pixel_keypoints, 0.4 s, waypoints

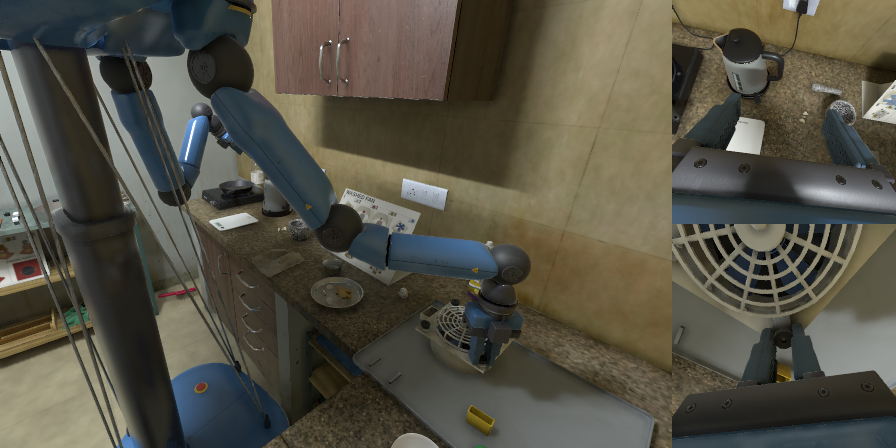R 307 280 660, -3 92 39, 100 4 -3, 21. L -376 -298 1304, 51 48 71, 67 30 -68, 94. Base. Camera 1326, 3 -92 -39

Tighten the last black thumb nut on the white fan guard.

R656627498636688516652704480 L387363500 B500500500
